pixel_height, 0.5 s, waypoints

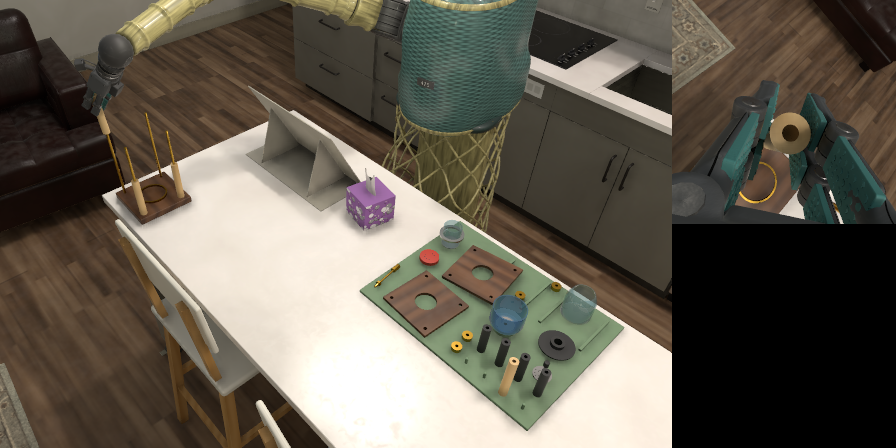R -692 889 1482, -53 82 23, 34 -4 94, 21. Base. Camera 1250, 0 67 74, 100 -1 0

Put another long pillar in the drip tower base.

R110151188494500501479 B500500500
